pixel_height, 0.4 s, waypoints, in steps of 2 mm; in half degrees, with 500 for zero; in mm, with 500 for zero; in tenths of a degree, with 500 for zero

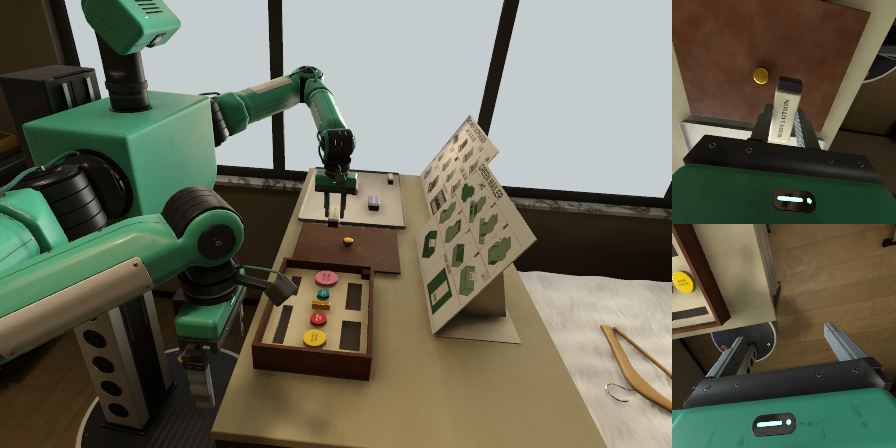R -134 436 387, 0 100 0, -10 0 -100, 110. L 21 549 1034, 0 100 1, -100 0 9, 31. Base. Camera 1469, 2 49 87, 100 -4 0

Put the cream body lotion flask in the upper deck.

R221360516 L343237464500500499494 B500500500
